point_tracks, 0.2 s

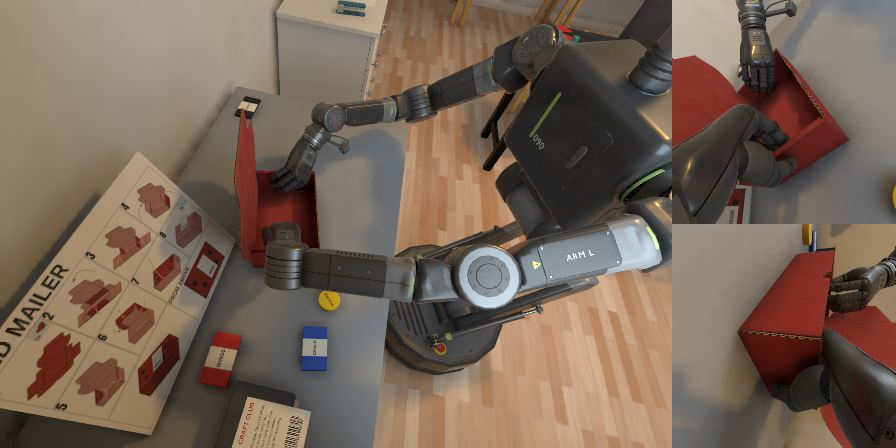R -152 -107 916, -78 40 48, 9 83 -55, 5, tips 16 35 124, 22 54 126, 4 55 125, -13 55 122, -28 54 109. L -112 69 765, -21 48 85, 6 87 -48, 5, tips 15 -36 124, 21 -56 125, 4 -56 125, -13 -57 122, -28 -57 109. Base. Camera 1503, 10 -55 -83
0: (312.0, 162.5, 0.858)
1: (279.4, 180.5, 0.923)
2: (279.4, 187.5, 0.909)
3: (0.016, 0.035, 0.124)
4: (0.022, 0.054, 0.126)
5: (0.004, 0.055, 0.125)
6: (-0.013, 0.055, 0.122)
7: (-0.028, 0.054, 0.109)
10: (290.9, 228.7, 0.663)
11: (285.9, 258.3, 0.759)
12: (286.0, 248.2, 0.771)
13: (0.015, -0.036, 0.124)
14: (0.021, -0.056, 0.125)
15: (0.004, -0.056, 0.125)
16: (-0.013, -0.057, 0.122)
17: (-0.028, -0.057, 0.109)
base: (0.000, 0.000, 0.000)

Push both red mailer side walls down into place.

0: (312.2, 162.3, 0.860)
1: (279.5, 181.1, 0.922)
2: (279.5, 186.7, 0.911)
3: (0.016, 0.048, 0.120)
4: (0.021, 0.048, 0.123)
5: (0.004, 0.053, 0.124)
6: (-0.013, 0.053, 0.122)
7: (-0.028, 0.053, 0.108)
10: (290.3, 229.4, 0.662)
11: (285.3, 258.1, 0.759)
12: (285.4, 250.1, 0.769)
13: (0.016, -0.047, 0.120)
14: (0.021, -0.051, 0.123)
15: (0.004, -0.051, 0.123)
16: (-0.012, -0.055, 0.121)
17: (-0.029, -0.055, 0.109)
